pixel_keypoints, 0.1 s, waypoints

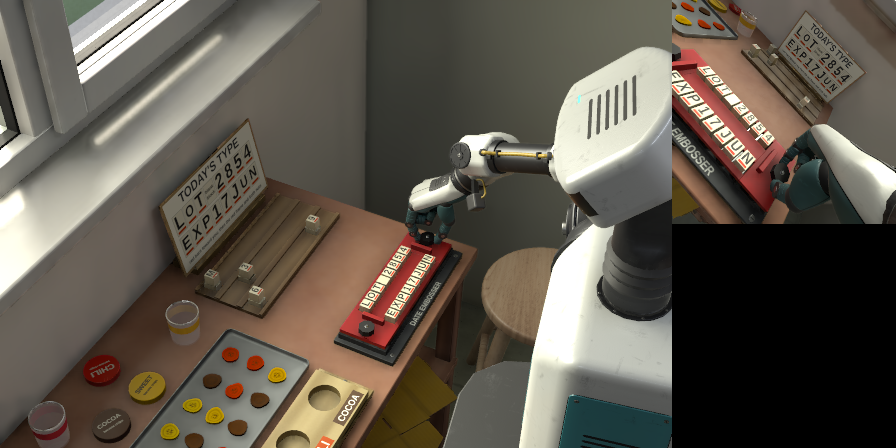R 169 23 1814, 1 75 66, -97 -14 18, 9, tips 16 30 124, 16 65 125, 6 43 71, -10 40 63, -21 39 57. Base. Camera 1275, -1 -74 -67

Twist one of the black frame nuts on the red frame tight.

R594442499595518500585515499t505539480i507463480m500500498r500500498l501501498 B500499500
